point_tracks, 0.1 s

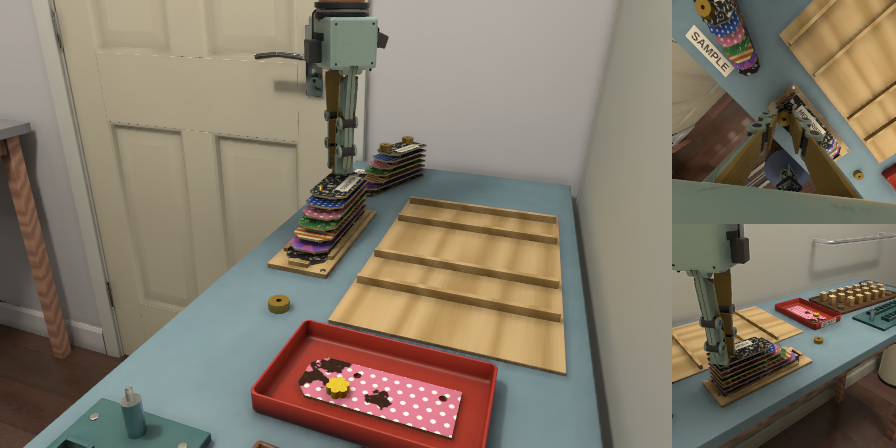R 8 -120 935, -1 91 41, 34 39 -86, 26. Camera 1302, 1 -91 -41
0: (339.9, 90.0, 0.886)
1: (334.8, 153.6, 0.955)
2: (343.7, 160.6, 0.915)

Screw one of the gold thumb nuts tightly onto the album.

0: (339.9, 89.9, 0.886)
1: (336.0, 153.8, 0.953)
2: (342.4, 160.3, 0.916)
